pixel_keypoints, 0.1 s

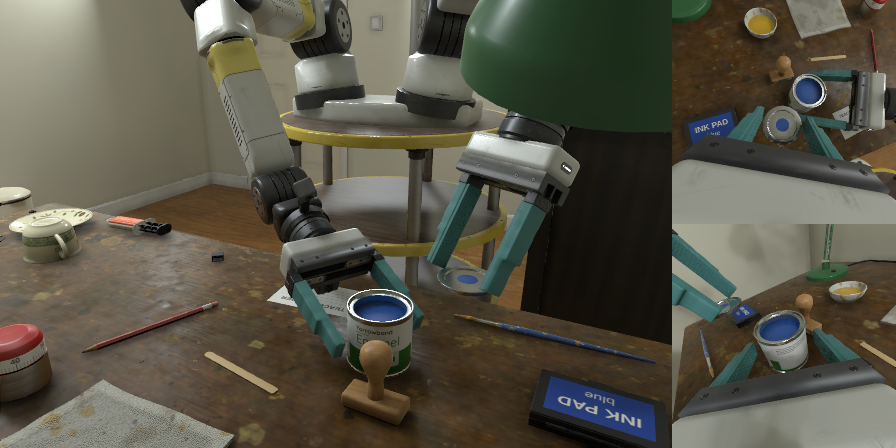R 45 119 555, 47 62 -63, -86 18 -47, 97. L 139 47 523, -42 91 6, -51 -29 81, 69. Camera 1057, -1 -94 -34

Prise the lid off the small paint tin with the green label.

R475518531559598535477636538 L691453521618580513670624531
